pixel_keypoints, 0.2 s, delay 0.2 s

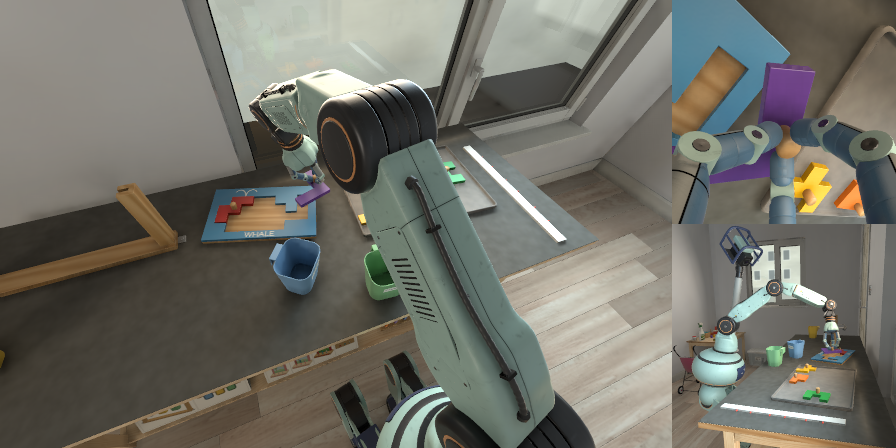R -65 -137 784, 26 41 87, 92 -39 -9, 11, tips 0 -10 145, 12 7 145, -16 7 146. Base. Camera 636, 0 -62 -79

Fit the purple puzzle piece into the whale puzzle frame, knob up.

R446392497463438487469438481t499508496i486495493m516492491
